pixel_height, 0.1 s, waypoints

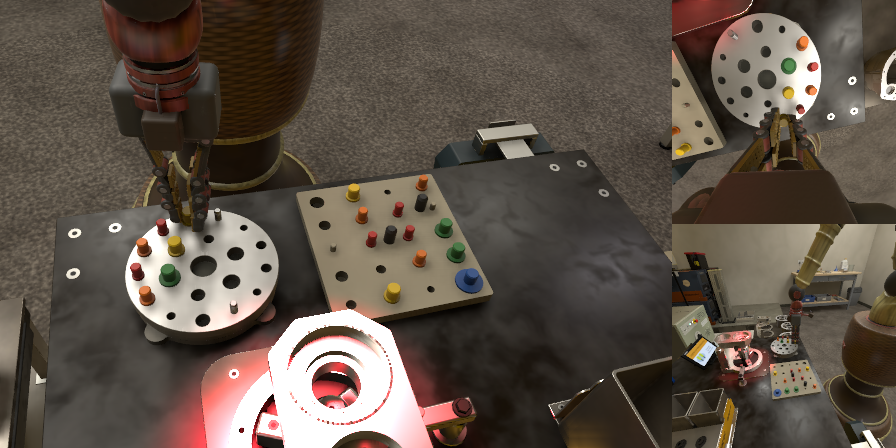R -130 490 430, 0 100 0, -100 0 -4, 13. Base. Camera 547, 6 76 65, 100 -8 0

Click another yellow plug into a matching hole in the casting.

R185205059501499499508 B500501500
